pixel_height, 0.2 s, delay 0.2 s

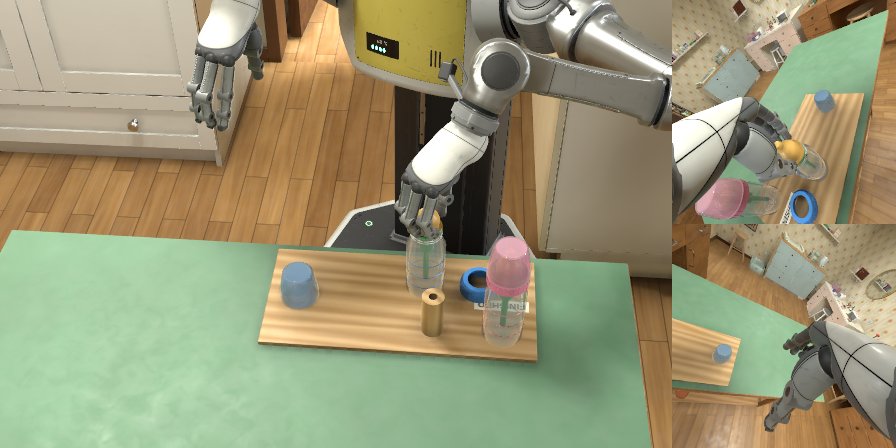R -173 829 1126, 0 100 0, -47 0 -88, 104, tips 9 -10 133, 25 112 135, 7 113 135, -11 113 131. L 89 952 994, -1 100 0, 74 1 68, 30, tips 15 -28 135, 25 -74 135, 6 -73 136, -11 -67 131. Camera 1106, -3 70 72, 100 4 0

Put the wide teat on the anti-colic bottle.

R239095277500500500500 L428215154500500500516t499508499i499490500m500491500r500486500
